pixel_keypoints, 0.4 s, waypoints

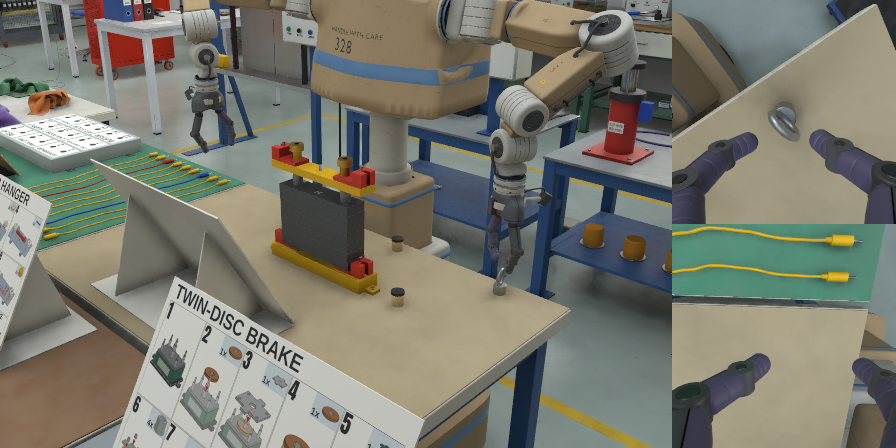R -324 -204 1864, 1 91 41, 71 -29 64, 64, tips 0 -19 146, 0 62 147. L 327 71 1409, 1 91 41, 25 39 -89, 40, tips 0 28 146, 0 -28 147. Base. Camera 1510, -1 -91 -40

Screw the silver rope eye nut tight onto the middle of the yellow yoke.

R372315500t500500499i500500500 L667507516671602511653575520t500508500i500493500 B500500500
